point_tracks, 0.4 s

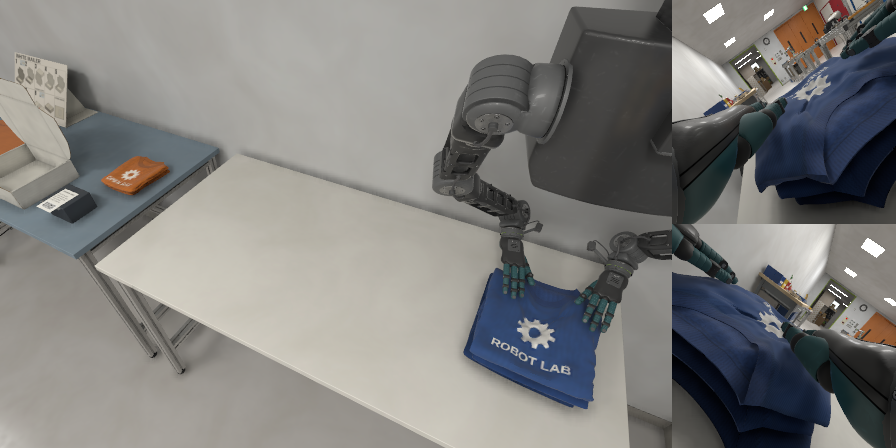R 526 182 1130, -8 92 37, -24 35 -91, 29, tips 55 104 74, 27 142 99, 4 153 102, -17 145 97. L 709 255 1053, -24 88 42, 56 -23 79, 28, tips 56 -104 74, 27 -143 96, 4 -150 106, -18 -145 98. Base. Camera 1745, 0 -73 -69
0: (518.6, 247.4, 1.086)
1: (506.7, 279.0, 1.153)
2: (509.6, 286.9, 1.108)
3: (0.055, 0.104, 0.074)
4: (0.027, 0.142, 0.099)
5: (0.004, 0.153, 0.102)
6: (-0.017, 0.145, 0.097)
10: (608.5, 278.6, 1.003)
11: (585.6, 309.6, 1.072)
12: (585.1, 316.7, 1.034)
13: (0.056, -0.104, 0.074)
14: (0.027, -0.143, 0.096)
15: (0.004, -0.150, 0.106)
16: (-0.018, -0.145, 0.098)
base: (0.000, 0.000, 0.000)

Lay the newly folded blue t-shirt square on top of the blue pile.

0: (517.7, 249.3, 1.091)
1: (505.9, 280.7, 1.158)
2: (508.7, 288.6, 1.114)
4: (0.027, 0.144, 0.097)
6: (-0.018, 0.145, 0.098)
10: (607.2, 280.6, 1.009)
11: (584.5, 311.3, 1.078)
12: (584.0, 318.4, 1.041)
13: (0.055, -0.104, 0.074)
15: (0.004, -0.153, 0.102)
16: (-0.018, -0.144, 0.098)
